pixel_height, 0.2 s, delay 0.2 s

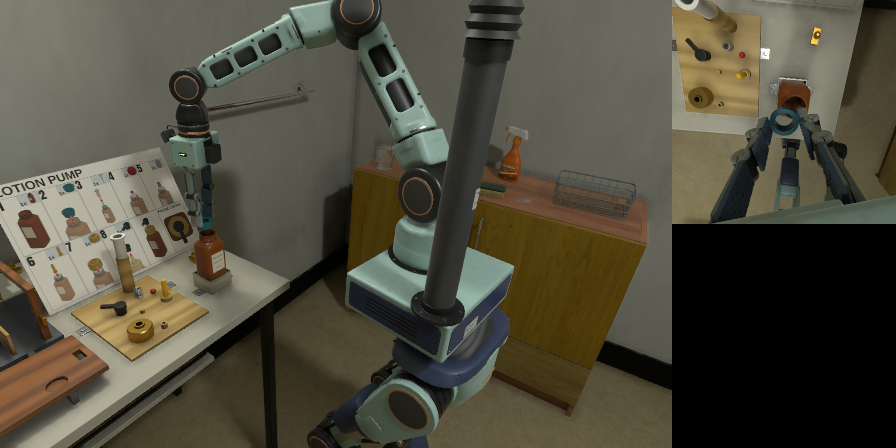R -286 414 844, -1 100 -1, 25 1 97, 37. Camera 622, 2 45 89, 100 -4 0

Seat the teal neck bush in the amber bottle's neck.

R207212203500501499489
